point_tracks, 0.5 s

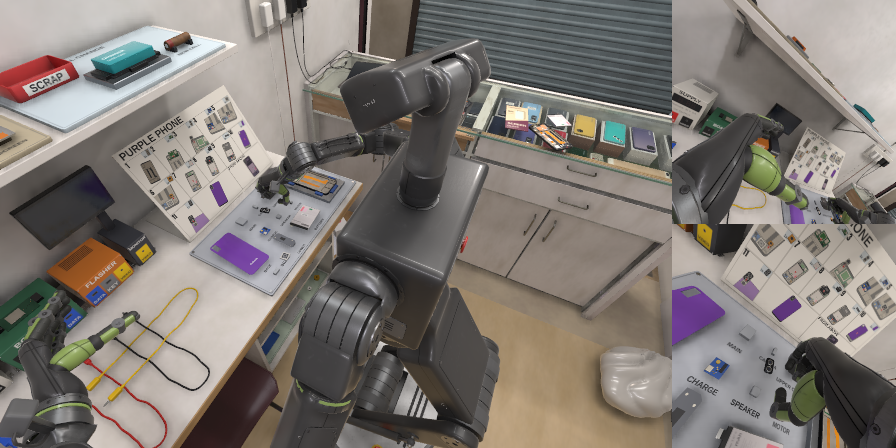R -188 -70 1040, 0 65 76, -89 -35 30, 17, tips 17 24 106, 17 69 108, 6 43 74, -10 41 65, -21 39 60. L -365 129 513, 19 -61 77, 97 22 -7, 96, tips 15 12 123, 21 -106 124, 4 -106 125, -13 -107 122, -28 -104 102. Base. Camera 773, -1 -66 -75
0: (267.9, 170.1, 0.949)
1: (278.8, 202.1, 1.035)
2: (268.8, 198.1, 1.046)
3: (0.017, 0.024, 0.106)
4: (0.017, 0.069, 0.108)
5: (0.006, 0.043, 0.074)
6: (-0.010, 0.041, 0.065)
7: (-0.021, 0.039, 0.060)
10: (21.7, 385.5, 0.421)
11: (129.1, 317.2, 0.509)
12: (58.3, 299.0, 0.517)
13: (0.015, 0.012, 0.123)
14: (0.021, -0.106, 0.124)
15: (0.004, -0.106, 0.125)
16: (-0.013, -0.107, 0.122)
17: (-0.028, -0.104, 0.102)
base: (0.000, 0.000, 0.000)

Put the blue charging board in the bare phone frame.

0: (256.9, 194.1, 0.904)
1: (269.5, 225.4, 0.990)
2: (259.0, 221.0, 1.001)
6: (-0.010, 0.040, 0.066)
7: (-0.021, 0.039, 0.059)
10: (21.4, 386.2, 0.420)
11: (128.9, 317.7, 0.509)
12: (58.0, 299.4, 0.516)
